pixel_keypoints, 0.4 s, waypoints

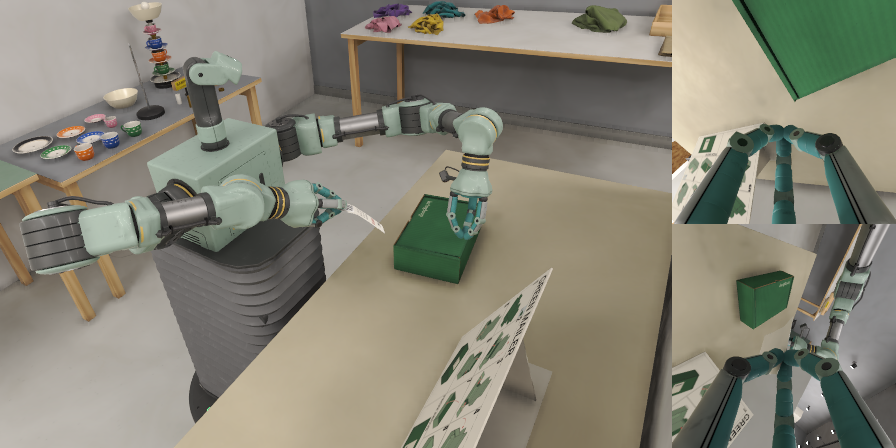R 3 -39 1039, 71 0 70, 35 -87 -36, 0, tips 0 -9 147, 6 4 147, -7 4 147. L 300 19 1170, -7 96 28, 46 -21 86, 0, tips 0 7 147, 6 -4 148, -6 -4 148. Base. Camera 878, -8 -81 -58

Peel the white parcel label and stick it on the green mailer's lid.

R456467502499476501502463501t500505497i495496497m505496497 L634434501628508504625512498t500496498i494504496m507504496 B464580448
